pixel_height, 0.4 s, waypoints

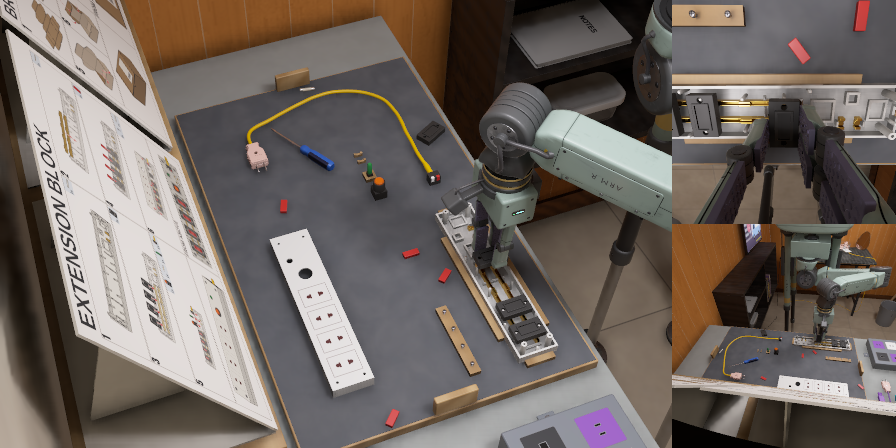R 198 1049 845, 0 100 0, -34 -1 94, 25. Base. Camera 1124, -2 76 65, 100 2 0

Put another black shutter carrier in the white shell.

R493248072500500500494 B500500500
